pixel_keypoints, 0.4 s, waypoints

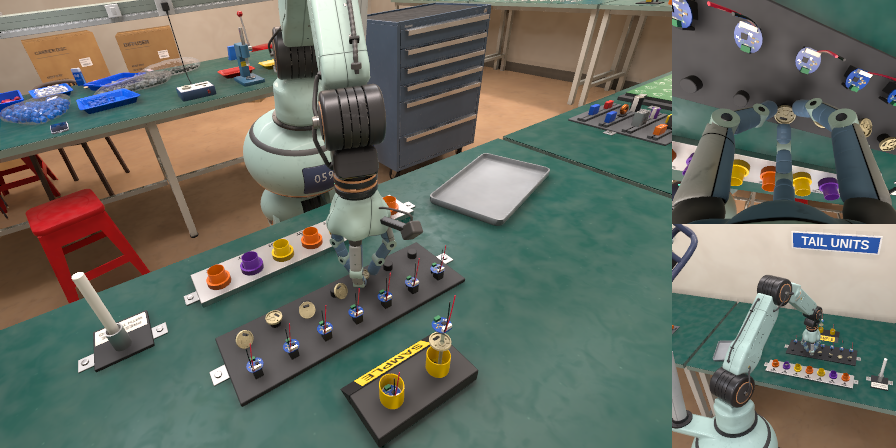R 43 75 600, 10 82 56, -94 26 -22, 22, tips 0 -17 147, 17 10 147, -17 10 147. Base. Camera 439, -9 -82 -57

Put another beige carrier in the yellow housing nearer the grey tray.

R520464493534553495513563496t500501499i499499499m502499499 B500500500
